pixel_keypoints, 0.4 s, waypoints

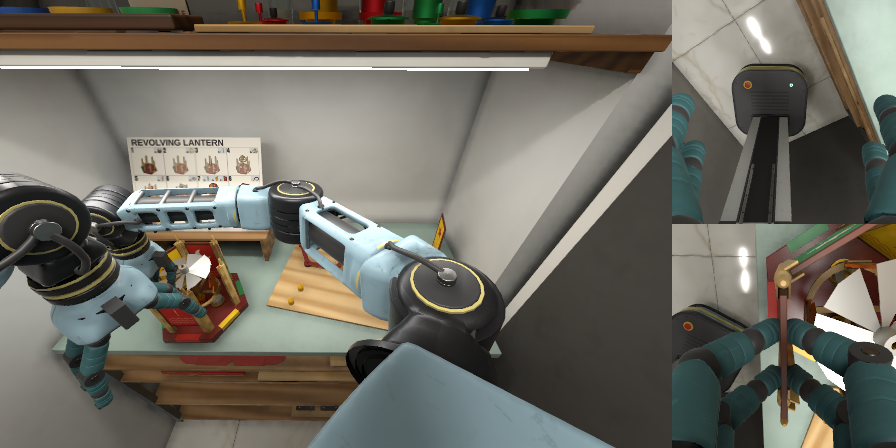R -389 148 535, -8 76 64, -2 -64 77, 0, tips 19 -7 130, 19 6 130, -19 6 131, -19 -7 130. L -262 165 339, 0 78 63, 50 -55 67, 112, tips 19 66 131, 19 -66 131, -19 -66 131, -19 66 131. Base. Head -60 39. Camera 1458, 0 -77 -63

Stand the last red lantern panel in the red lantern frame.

R308558539328615534333604533t500522487i500466474m500464472r500534474 L261597500 B500500500 E501500
